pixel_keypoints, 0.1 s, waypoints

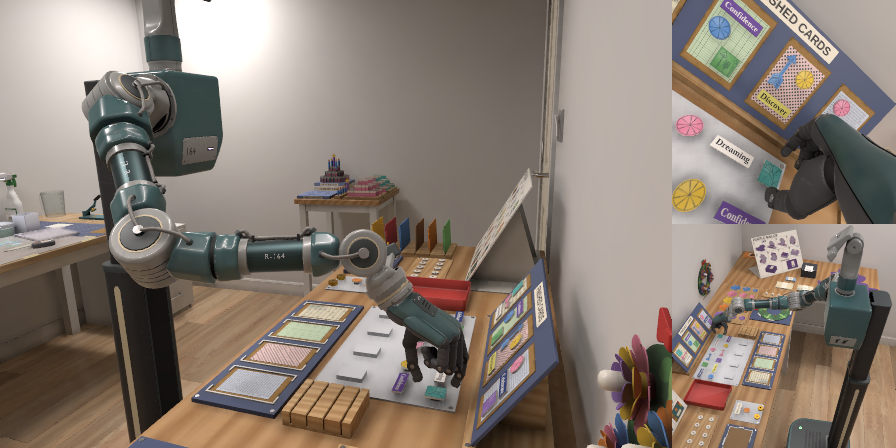R 153 233 724, 6 98 21, 93 2 -36, 26, tips 15 19 124, 15 75 126, 6 44 74, -10 40 66, -21 39 60. Base. Camera 420, -4 -98 -21

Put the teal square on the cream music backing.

R597623502585730501612735503t500500500i500500500m500500500r500500500l500500500 B499500500
